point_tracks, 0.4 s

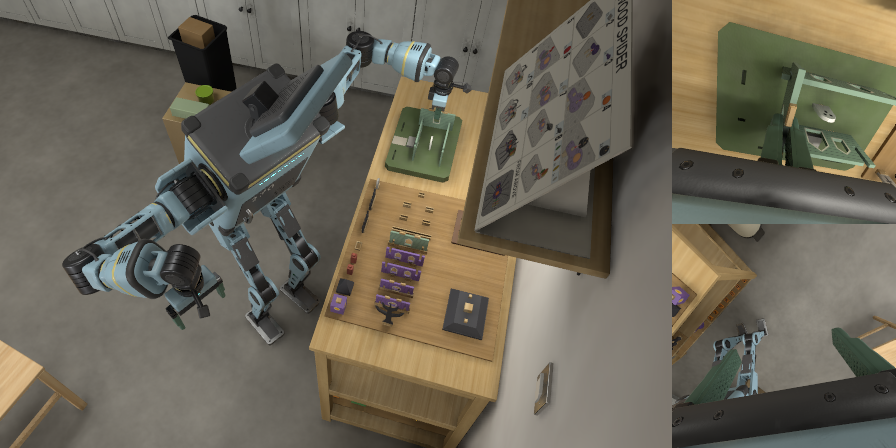R -328 205 1370, 1 56 83, -72 58 -38, 110. L 375 -402 2078, 1 56 83, -28 79 -54, 6. Base. Camera 1634, -1 -56 -83
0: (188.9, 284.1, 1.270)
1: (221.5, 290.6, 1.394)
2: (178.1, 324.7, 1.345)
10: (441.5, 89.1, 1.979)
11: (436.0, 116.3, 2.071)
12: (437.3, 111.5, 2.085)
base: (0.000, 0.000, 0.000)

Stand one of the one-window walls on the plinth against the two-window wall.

0: (189.1, 284.2, 1.270)
1: (221.6, 290.7, 1.395)
2: (178.2, 324.8, 1.345)
10: (440.5, 94.3, 1.999)
11: (435.2, 120.4, 2.093)
12: (436.2, 116.7, 2.104)
